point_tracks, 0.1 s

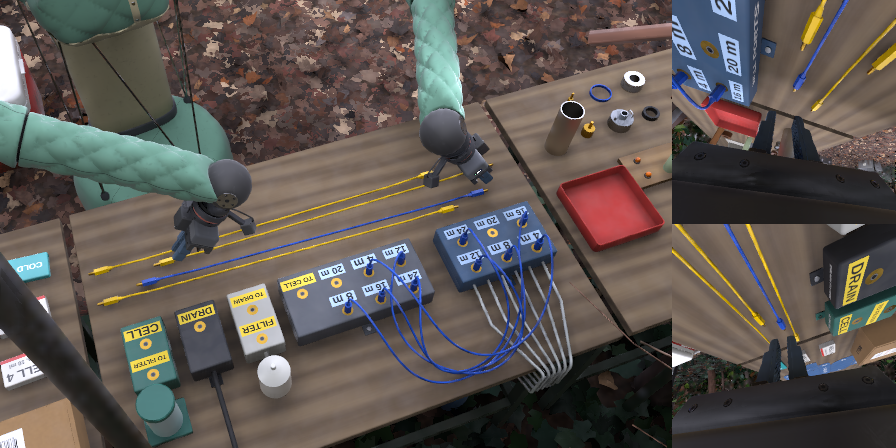R -307 53 1372, -54 59 59, 21 78 -59, 11. L 311 -109 1490, 52 31 79, -41 -72 55, 24. Camera 1305, 2 -53 -85
0: (204.7, 213.0, 1.301)
1: (177.5, 243.8, 1.381)
2: (178.7, 256.4, 1.363)
10: (459.8, 149.4, 1.395)
11: (475.9, 164.5, 1.502)
12: (486.8, 178.6, 1.478)

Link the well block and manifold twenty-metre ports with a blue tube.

0: (200.8, 225.1, 1.335)
1: (169.4, 253.1, 1.409)
2: (171.9, 265.9, 1.393)
10: (450.6, 160.8, 1.430)
11: (470.9, 171.4, 1.534)
12: (479.8, 186.6, 1.512)
